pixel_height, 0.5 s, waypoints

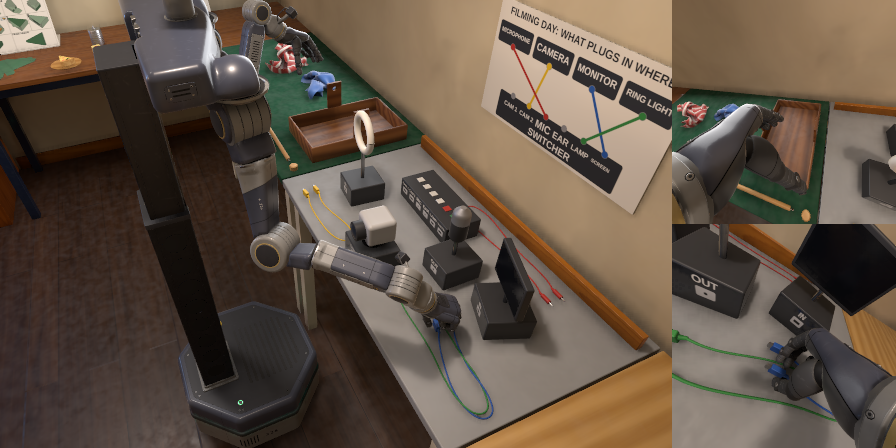R 239 982 730, -2 99 10, 98 1 17, 23, tips 15 28 125, 24 66 126, 7 65 126, -10 40 66, -21 39 60. L -95 650 1512, 36 91 -21, -51 0 -86, 96, tips 15 12 123, 21 -106 124, 4 -106 125, -13 -107 122, -28 -104 102. Base. Camera 1011, -1 67 75, 100 1 0

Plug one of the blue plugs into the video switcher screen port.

R434321029500500500500t500499500i500500500m500501500r500500500l500500500 L309063361 B500500500
